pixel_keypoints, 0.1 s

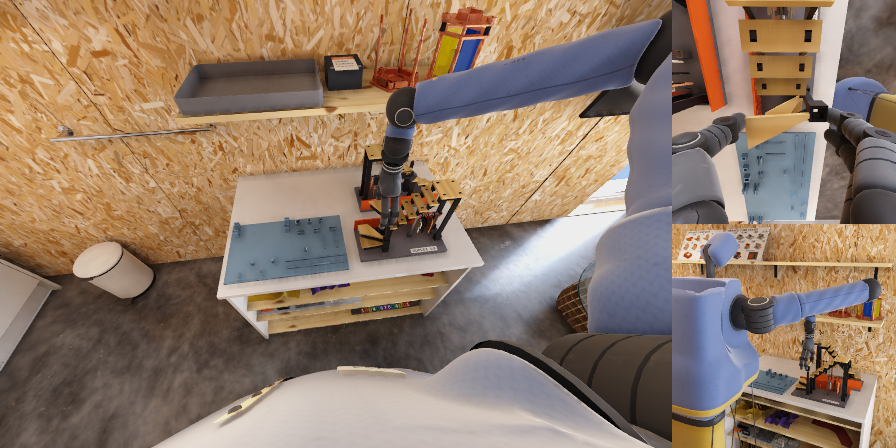R 166 -52 841, 1 62 78, 7 78 -62, 102, tips 0 -60 177, 15 61 179, -15 68 178. Head -9 52. Camera 843, 0 -62 -79

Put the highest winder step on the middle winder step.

R549443520542464511548497521t500514500i500482500m500500500 E500500
